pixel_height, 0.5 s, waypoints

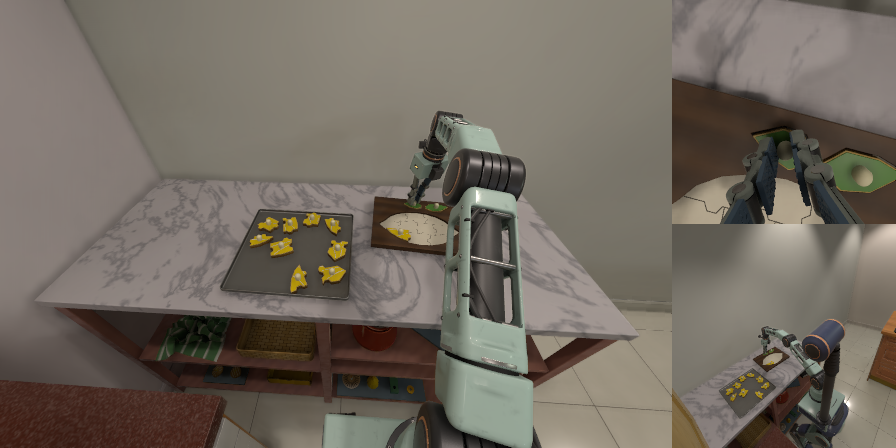R 281 530 723, -5 98 17, 93 -1 36, 16. Base. Camera 583, 0 67 74, 100 0 0

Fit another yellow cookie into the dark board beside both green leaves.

R414197053500500500511 B500500500
